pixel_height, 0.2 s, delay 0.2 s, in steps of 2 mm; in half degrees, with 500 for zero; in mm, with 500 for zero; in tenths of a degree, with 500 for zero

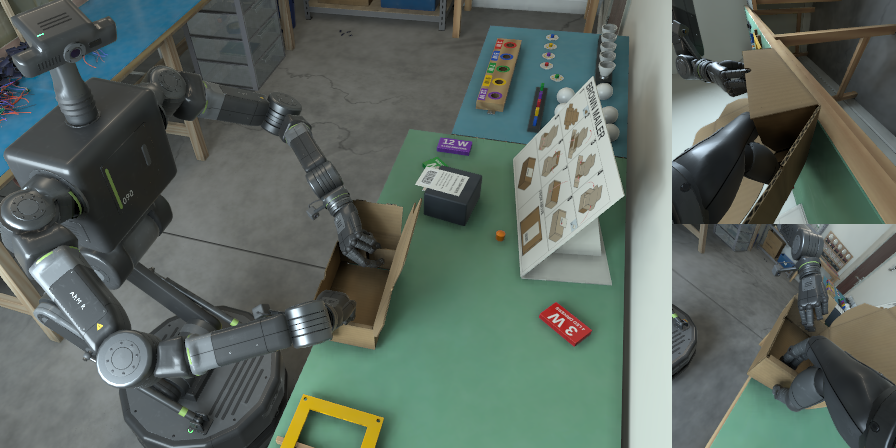R -96 981 681, 2 100 7, 29 -8 95, 17, tips 14 31 124, 24 63 125, 6 63 125, -10 43 57, -22 41 52. L 13 986 872, 79 56 -24, 29 1 96, 10, tips 15 -34 124, 23 -58 125, 9 -59 125, -10 -42 57, -22 -41 51. Base. Camera 1825, -6 70 71, 100 9 0

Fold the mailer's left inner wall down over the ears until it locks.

R329321431500500500512t500494500i500507501m500507500r500497507l501498505 L368232454500501501525t500512501i501487501m499487500r500501506l500503508 B500500500
